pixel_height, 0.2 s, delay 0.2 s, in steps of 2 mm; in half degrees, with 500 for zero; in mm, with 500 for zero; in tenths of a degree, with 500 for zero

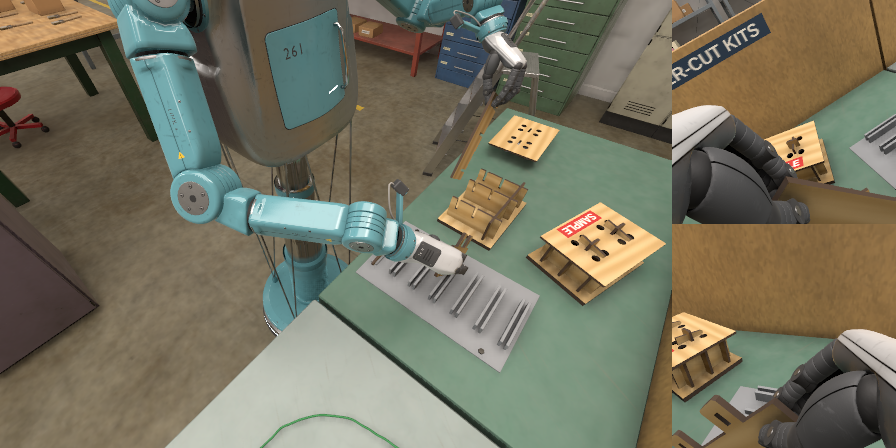R 214 529 390, 48 70 52, 73 0 -68, 0, tips 15 39 124, 21 54 125, 5 55 125. L 355 382 718, -12 95 -27, -70 11 70, 1, tips 15 -37 124, 21 -53 125, 4 -53 125. Base. Camera 1587, -2 74 67, 100 2 0

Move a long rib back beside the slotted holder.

R443264521511500491499t502521491i499486494m500493497 L493099603500500500499t500481492i499510496m500508496 B500500500
